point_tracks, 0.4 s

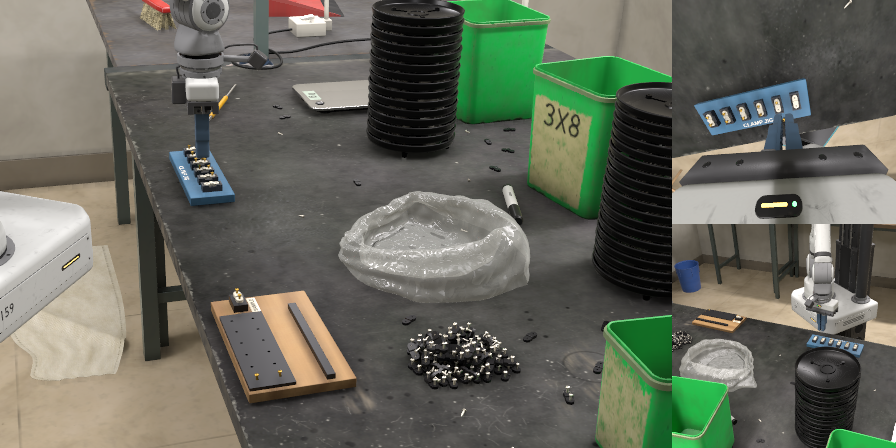R -210 -119 1558, -4 91 41, 17 41 -90, 4. Camera 1385, 3 -91 -42
0: (200.0, 72.9, 1.509)
1: (201.1, 144.7, 1.569)
2: (201.8, 149.9, 1.547)

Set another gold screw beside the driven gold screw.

0: (199.2, 78.4, 1.522)
1: (198.5, 149.5, 1.582)
2: (203.8, 154.6, 1.562)
